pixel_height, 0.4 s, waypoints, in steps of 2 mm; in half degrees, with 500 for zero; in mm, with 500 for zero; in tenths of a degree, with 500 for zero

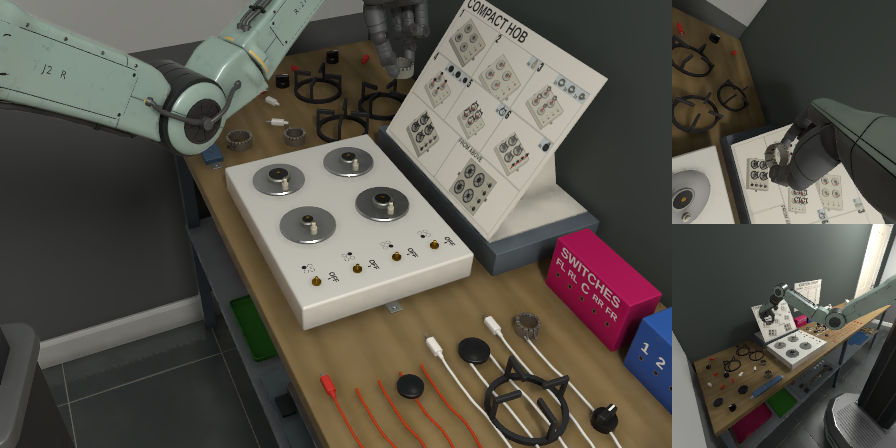R 114 522 1056, 26 95 -16, 52 0 85, 22, tips 19 27 149, 20 83 150, 8 54 75, -13 51 67. Base. Camera 1559, 0 64 77, 100 -1 0

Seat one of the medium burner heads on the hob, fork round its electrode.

R388077505500448501485t501514497i502486496m500500500r500500500 B500500500
